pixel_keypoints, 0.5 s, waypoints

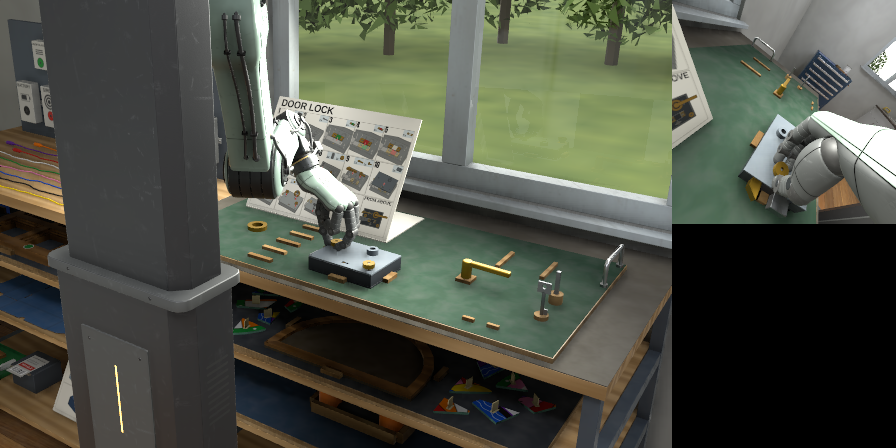R 1 35 1731, -1 93 37, 81 22 -54, 15, tips 18 37 148, 31 71 150, 8 71 150, -13 52 67. Base. Camera 735, 1 -93 -37

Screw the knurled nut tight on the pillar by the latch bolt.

R500444501492519502507525501t500499500i500501500m500501500r500499501 B500500500
